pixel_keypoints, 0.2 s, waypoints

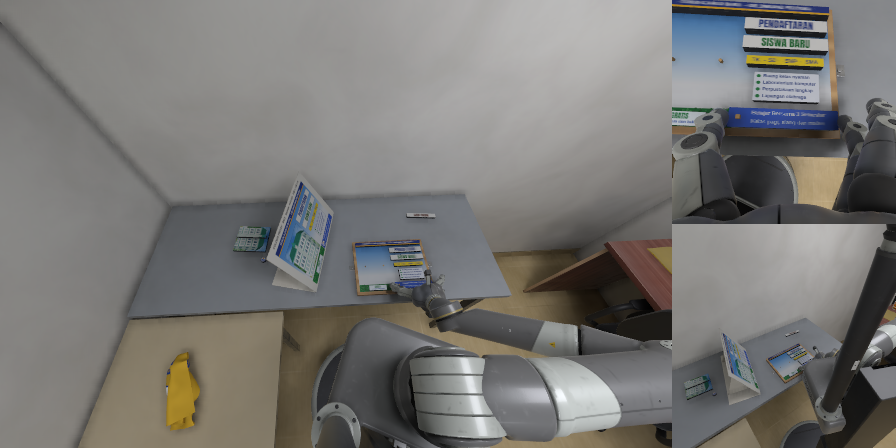R 321 249 971, -3 -7 100, 100 -4 2, 150, tips 0 -88 176, 30 111 168, 0 85 178, -30 110 168. Base. Camera 988, 0 -56 -83

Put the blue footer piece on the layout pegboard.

R589607505559592505596590504t500503501i500501499m500494502r500501499 B499500500
